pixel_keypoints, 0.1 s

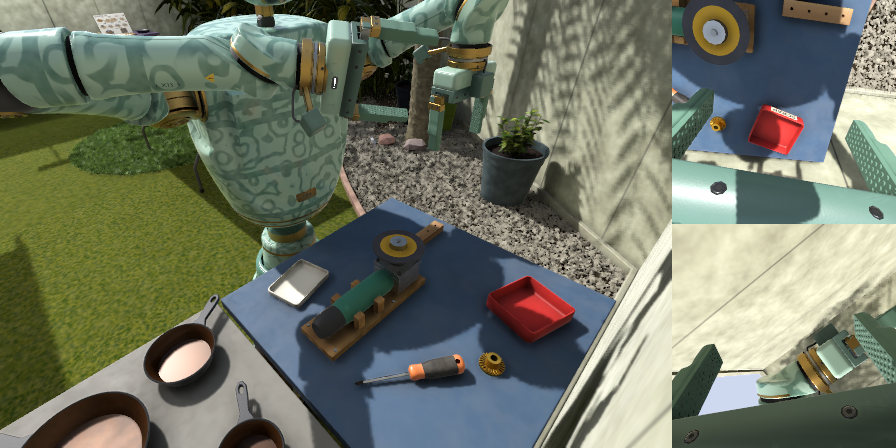R 104 -196 473, 99 6 12, -13 52 85, 110. L 225 -168 652, 6 81 58, 80 -39 46, 110. Base. Camera 585, -5 -81 -58

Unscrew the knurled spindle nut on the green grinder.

R486304507584323478555370519 L628263500 B500500500
